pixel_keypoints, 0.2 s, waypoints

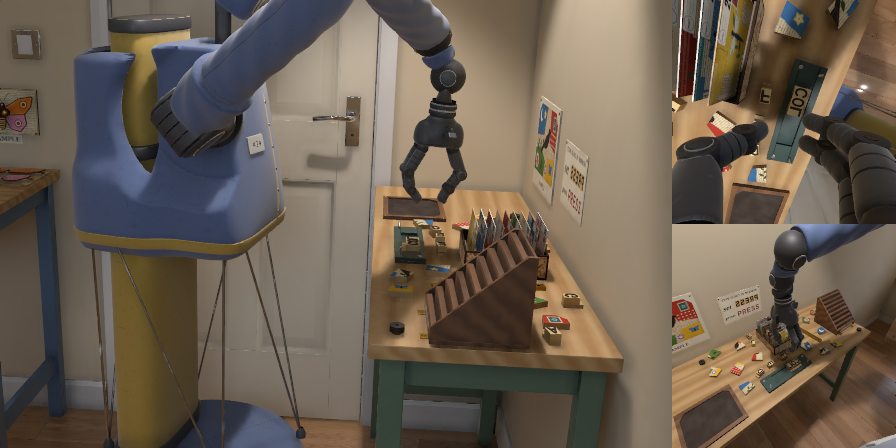R 212 -70 1895, -12 95 30, -98 -6 -19, 39, tips 0 -31 176, 15 32 178, -15 30 178. Base. Camera 1414, 3 -96 -28

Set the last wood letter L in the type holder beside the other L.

R624362505627442501604437507t500500500i500498500m500500500 B500500500
